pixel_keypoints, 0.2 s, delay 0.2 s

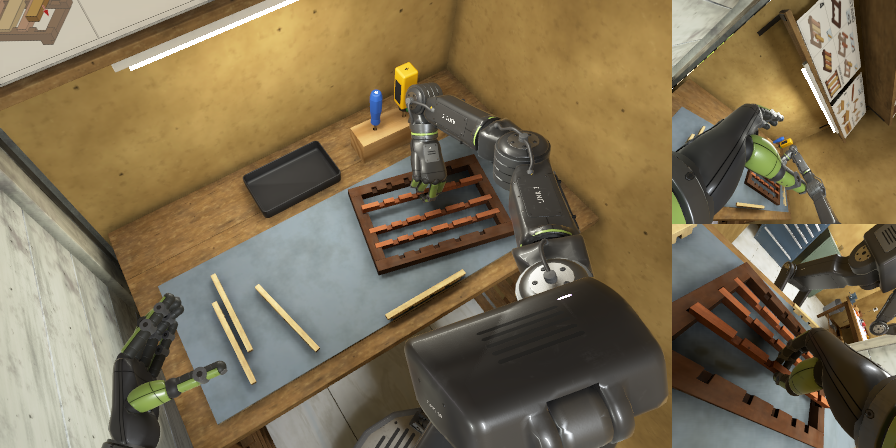R 211 -78 1227, -12 58 81, 28 80 -53, 7, tips 15 36 124, 24 58 125, 6 58 125, -10 43 56, -22 42 51. L -177 135 629, 74 -63 22, 64 58 -50, 96, tips 15 12 123, 21 -106 124, 4 -106 125, -13 -107 122, -28 -104 102. Base. Camera 1078, -6 -51 -86

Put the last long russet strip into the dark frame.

R601399502587445502590455505t503515495i499494497m499493497r500500500l501500501 L273768500380715500333617500 B500500500
